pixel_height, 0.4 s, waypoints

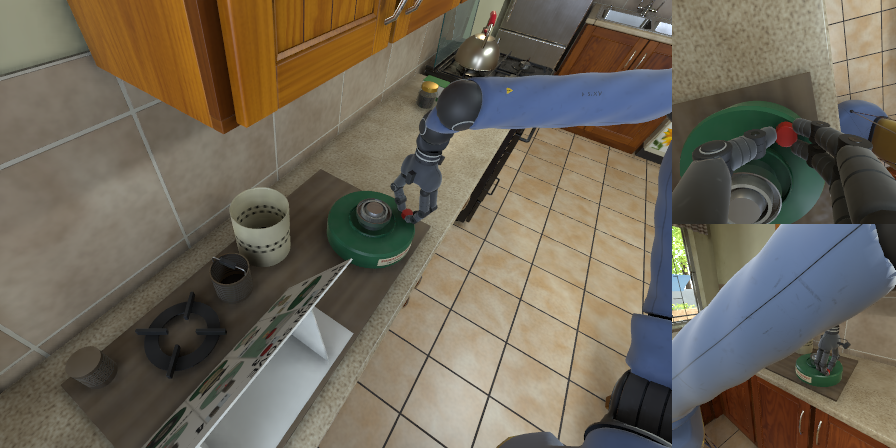R 254 639 629, 0 100 0, 63 0 -78, 18, tips 0 -21 176, 15 20 178, -15 20 178. Camera 739, 6 75 66, 100 -8 0

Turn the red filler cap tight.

R407208102500590499485t500515494i500488496m500488496
